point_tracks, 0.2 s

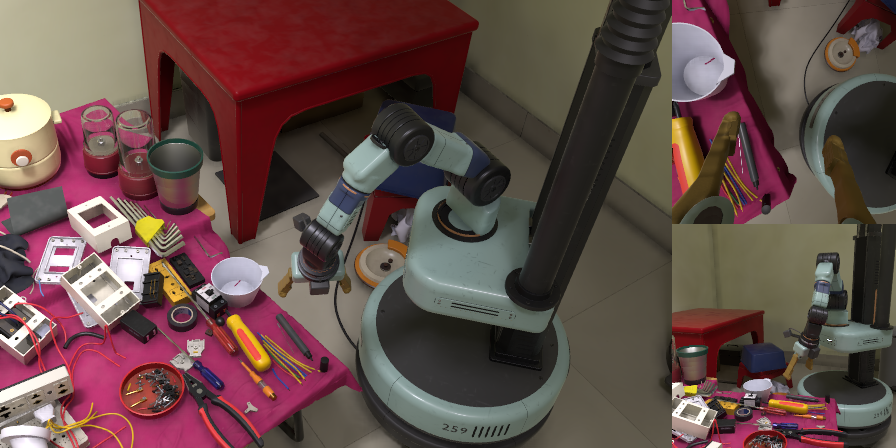R -38 112 1373, -7 39 92, 99 -5 10, 100. Camera 1391, 8 -72 -69
0: (317.3, 262.0, 1.263)
1: (280.5, 287.1, 1.367)
2: (346.6, 283.1, 1.379)

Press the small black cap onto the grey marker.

0: (319.1, 278.8, 1.243)
1: (273.9, 312.7, 1.328)
2: (336.0, 293.5, 1.370)
